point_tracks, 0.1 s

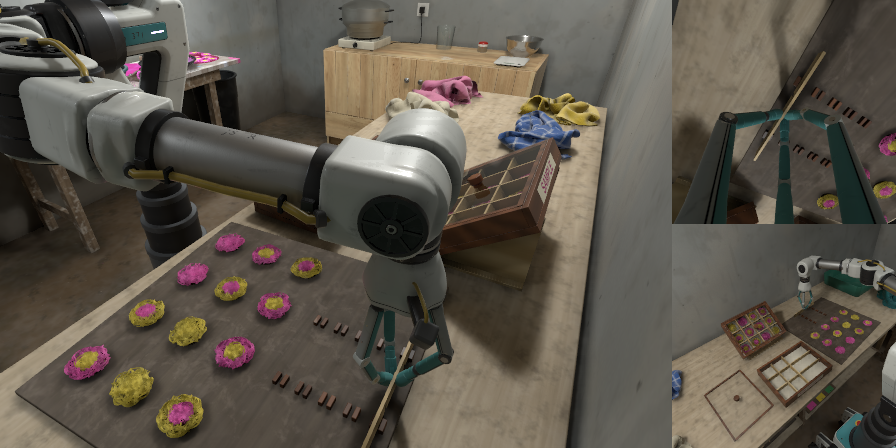R 72 190 498, 1 83 56, -89 -24 38, 0, tips 0 -8 199, 3 4 199, -5 4 199. Base. Camera 472, -1 -83 -56
0: (399.9, 306.2, 0.431)
1: (400.0, 377.7, 0.494)
2: (384.8, 371.5, 0.502)
3: (0.000, -0.008, 0.199)
4: (0.003, 0.004, 0.199)
5: (-0.005, 0.004, 0.199)
base: (0.000, 0.000, 0.000)

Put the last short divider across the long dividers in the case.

0: (398.9, 285.4, 0.423)
1: (407.2, 363.4, 0.483)
2: (375.9, 351.8, 0.498)
3: (0.000, 0.011, 0.191)
4: (-0.017, -0.010, 0.188)
5: (0.017, -0.010, 0.188)
